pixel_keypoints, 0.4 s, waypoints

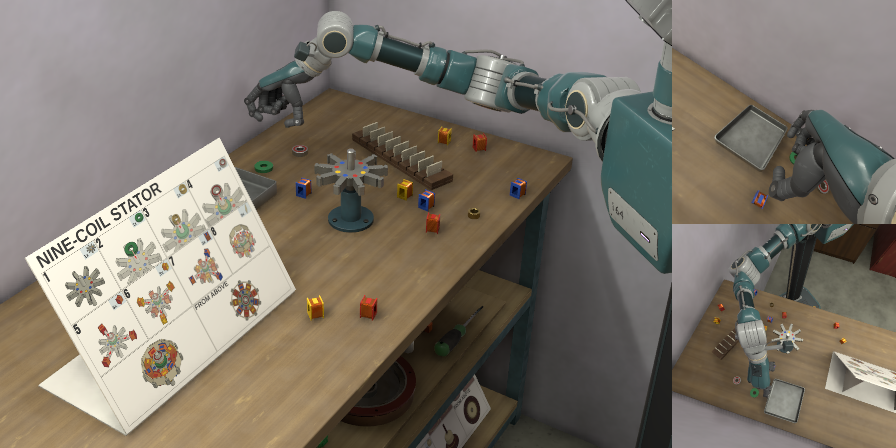R -123 -193 1930, -11 94 31, -91 -22 35, 31, tips 16 15 107, 16 78 107, 6 44 74, -10 40 66, -21 39 60. Base. Camera 1858, -1 -83 -55

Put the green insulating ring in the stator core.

R437317573435404568417393571t500500500i500500500m500500500r500500500l500500500 B500500500
